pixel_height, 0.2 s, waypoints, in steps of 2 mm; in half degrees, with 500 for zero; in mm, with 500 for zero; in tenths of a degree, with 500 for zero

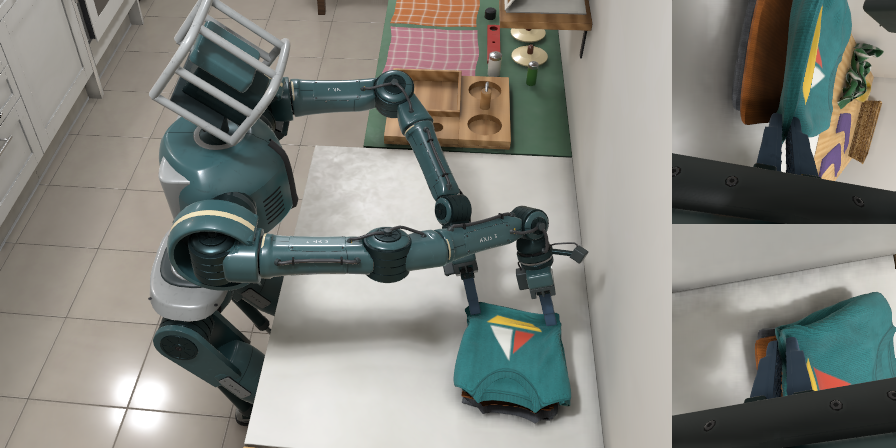R 369 1298 1021, 24 87 -43, -17 -40 -90, 7. L 222 1301 1053, 17 61 -78, -13 -77 -63, 6. Base. Camera 2177, -3 70 71, 100 5 0

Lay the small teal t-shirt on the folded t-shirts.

R549317436500500500498 L474307435500500500498 B500500500
